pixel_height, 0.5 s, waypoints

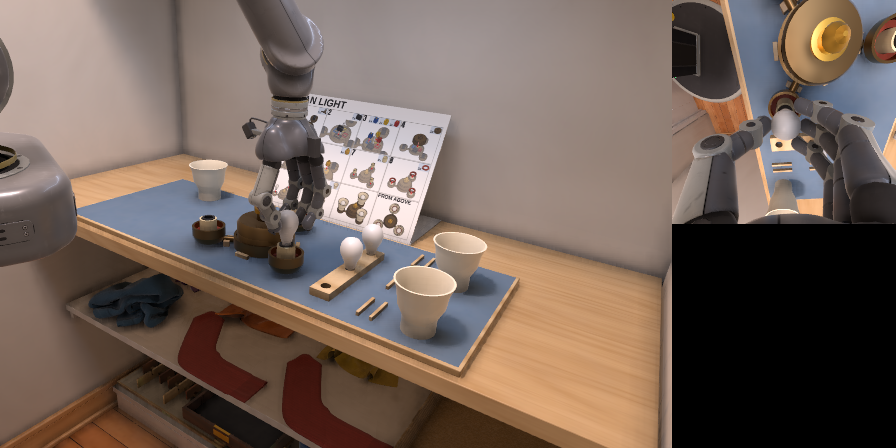R -67 321 808, 0 100 0, 64 0 77, 37, tips 0 -28 176, 30 21 177, 0 32 178, -30 23 177. Base. Camera 440, 2 38 93, 100 -6 0

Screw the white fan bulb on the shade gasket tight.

R285215119499633500485t500508498i500500500m500490498r500500500 B500500500
